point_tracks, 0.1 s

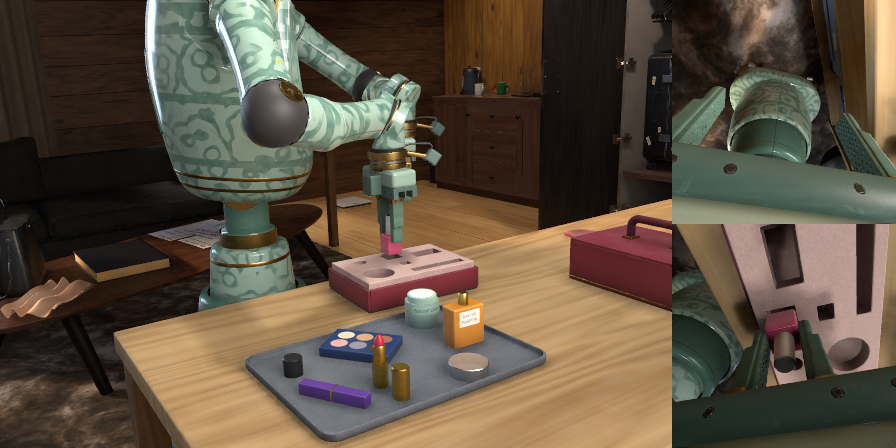R 100 18 1175, 6 97 23, 44 18 -88, 29. L 149 -73 1446, 5 97 24, 2 24 -97, 110. Base. Camera 394, -5 -97 -24
0: (387.2, 167.0, 1.147)
1: (383.3, 230.2, 1.197)
2: (397.2, 235.5, 1.154)
10: (400.3, 135.8, 1.417)
11: (405.7, 195.7, 1.382)
12: (398.6, 184.6, 1.509)
base: (0.000, 0.000, 0.000)

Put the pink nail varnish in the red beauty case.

0: (386.9, 169.7, 1.149)
1: (387.1, 234.2, 1.186)
2: (392.7, 236.4, 1.168)
10: (400.3, 135.8, 1.417)
11: (405.7, 195.7, 1.382)
12: (398.6, 184.7, 1.509)
